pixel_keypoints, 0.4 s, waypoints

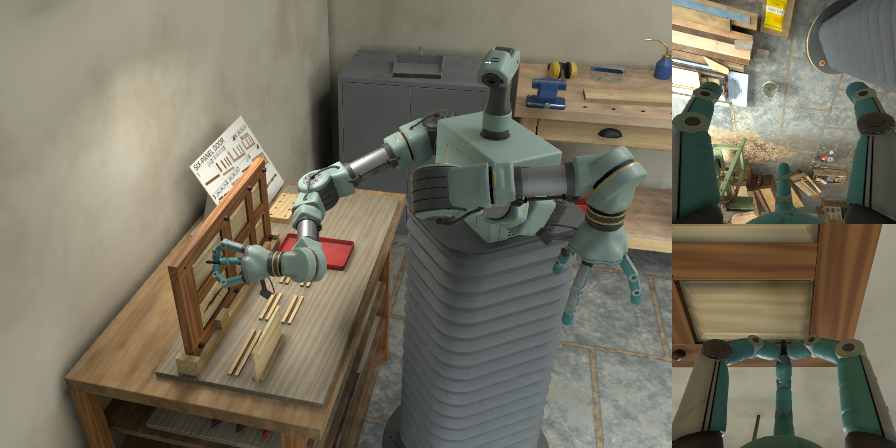R -293 92 1565, -95 -1 30, -30 2 -95, 10, tips 0 -13 131, 11 6 131, -11 6 131. L 445 123 1151, 3 84 54, -35 -49 80, 142, tips 0 82 147, 71 -41 147, -71 -41 147. Base. Camera 2012, -3 -85 -53

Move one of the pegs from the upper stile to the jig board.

R445513587407524588403524596t500505497i493496495m507496495 L761519500720566500780645500 B500500500
